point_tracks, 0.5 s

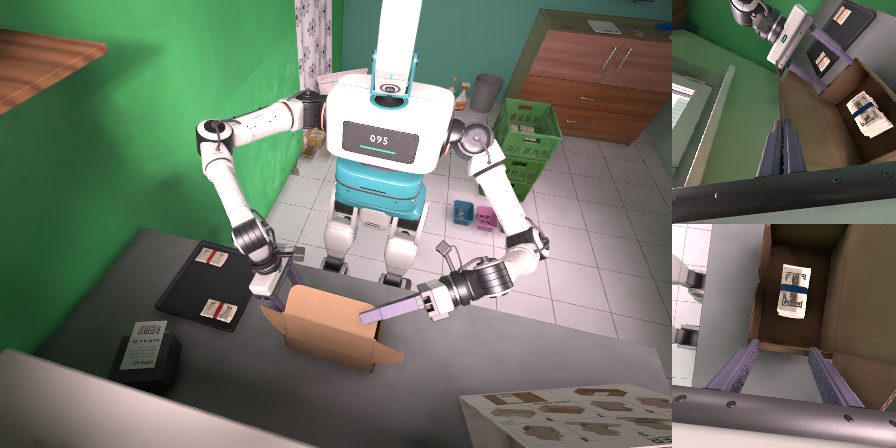R -104 205 868, 27 70 66, -29 72 -63, 76. L 62 191 697, -93 33 14, 17 7 98, 2. Base. Camera 878, 2 -66 -75
0: (276.0, 275.3, 0.789)
1: (300.9, 287.5, 0.899)
2: (287.1, 320.2, 0.838)
10: (422.2, 298.5, 0.680)
11: (365.8, 315.0, 0.707)
12: (365.0, 317.2, 0.686)
base: (0.000, 0.000, 0.000)

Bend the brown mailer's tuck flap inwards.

0: (275.8, 274.9, 0.788)
1: (300.3, 286.9, 0.899)
2: (286.4, 319.7, 0.838)
10: (423.5, 308.9, 0.631)
11: (366.9, 312.4, 0.699)
12: (362.6, 327.6, 0.659)
